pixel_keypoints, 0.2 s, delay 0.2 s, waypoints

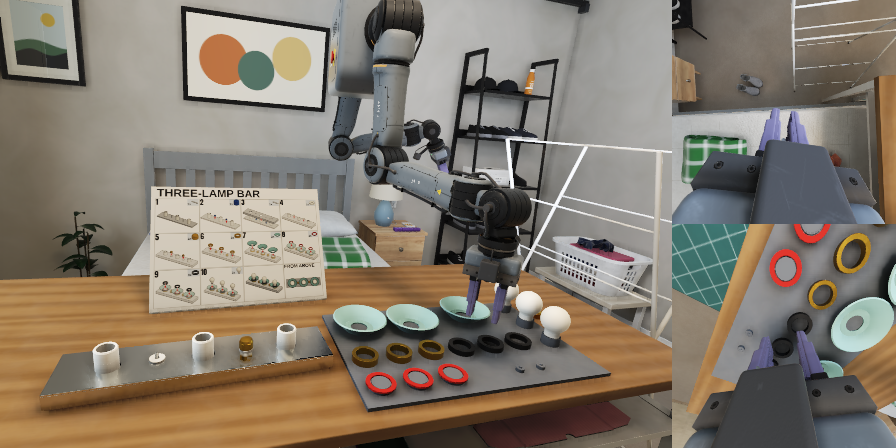R 288 171 740, -8 96 25, -84 -20 50, 36. L 456 -203 1589, 39 83 40, 4 42 -91, 14. Base. Camera 446, 8 -96 -26

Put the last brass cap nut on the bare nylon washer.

R686535567686617587661615544 L599388500608428500606425500 B500500500
